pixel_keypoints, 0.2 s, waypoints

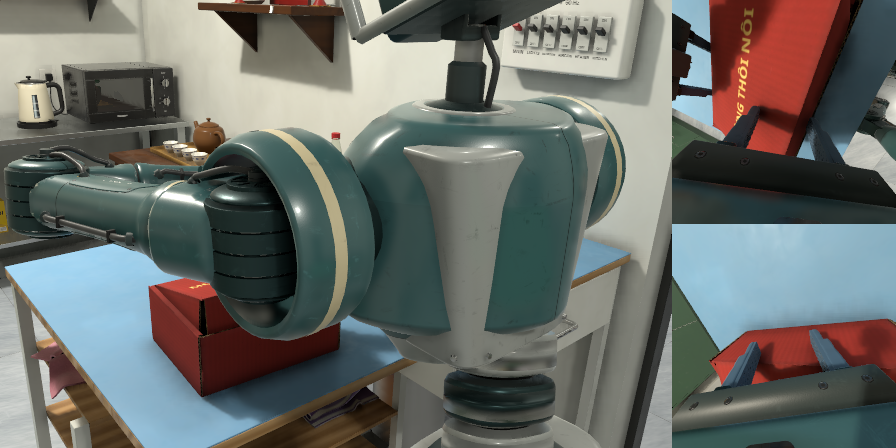R -229 101 1143, -27 95 15, 76 11 64, 70. L -122 102 978, -27 75 60, 54 64 -55, 66. Base. Camera 570, 3 -94 -33

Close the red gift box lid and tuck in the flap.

R391488500354578500397582500 L436509504436623499411572500
